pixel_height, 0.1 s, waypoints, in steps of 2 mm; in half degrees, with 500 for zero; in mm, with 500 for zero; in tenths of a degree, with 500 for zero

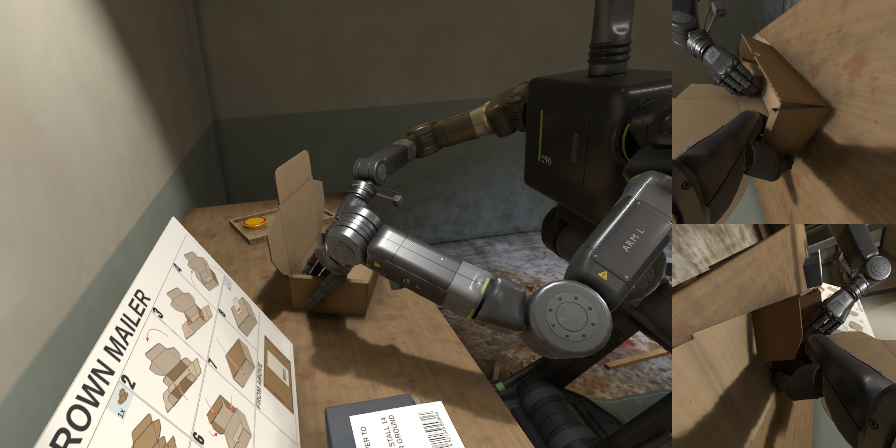R -22 454 906, -57 82 -8, 6 -5 -100, 0, tips 19 46 122, 19 57 126, 3 53 125, -12 49 122, -27 51 108. L -66 444 687, -59 81 3, -22 -12 -97, 16, tips 14 -37 124, 21 -68 124, 4 -67 125, -12 -65 121, -27 -65 109. Base. Camera 1277, -2 39 92, 100 6 0

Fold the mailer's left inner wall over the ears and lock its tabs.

R337252410500501499500t498527485i500476489m501488493r501494497l500500500 L315297417497500497499t500499500i500501500m500500500r500502500l500500500 B500500500
